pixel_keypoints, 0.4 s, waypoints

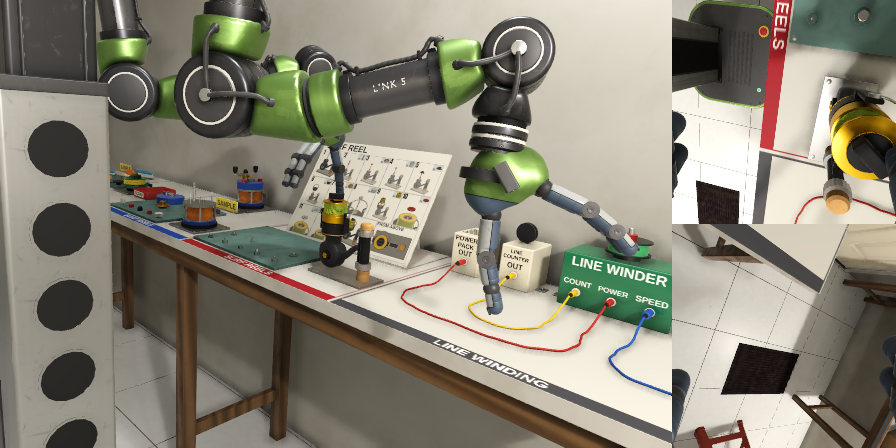R 239 52 564, 47 88 -6, 85 -47 -24, 126, tips 0 -75 146, 12 74 147, -12 74 147. L -40 -79 1068, -20 98 5, 64 9 77, 126, tips 0 79 144, 12 -74 147, -12 -74 147. Base. Camera 338, 7 -98 -21

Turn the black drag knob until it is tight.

R664427499i500500500m500500500 L493357481503451479457436482t500498500i500499500m500500501 B500500500
